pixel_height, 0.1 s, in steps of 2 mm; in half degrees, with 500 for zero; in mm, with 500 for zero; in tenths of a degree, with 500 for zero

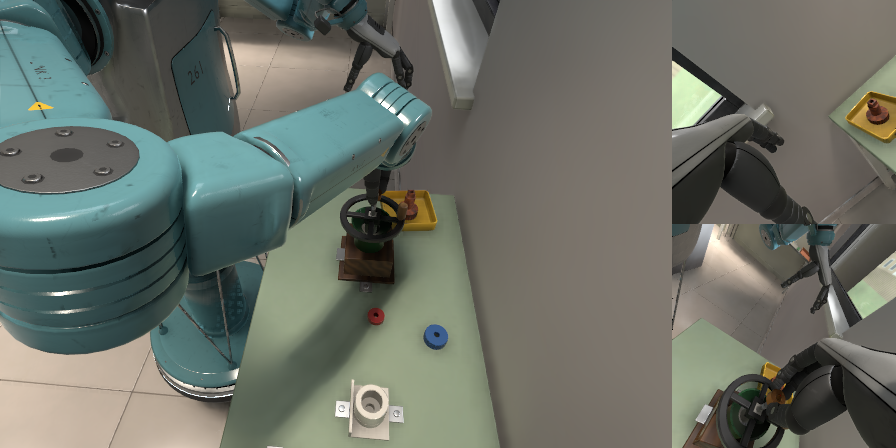R 69 408 440, -1 100 0, 29 0 96, 13, tips 15 33 123, 24 61 125, 6 62 125. L 92 403 750, 0 100 0, -100 0 7, 96, tips 15 12 123, 21 -106 124, 4 -106 125. Base. Camera 1387, 2 74 67, 100 -2 0

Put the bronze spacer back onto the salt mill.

R375191488500500499487t503513496i498493498m500494497 L375087492 B500500500
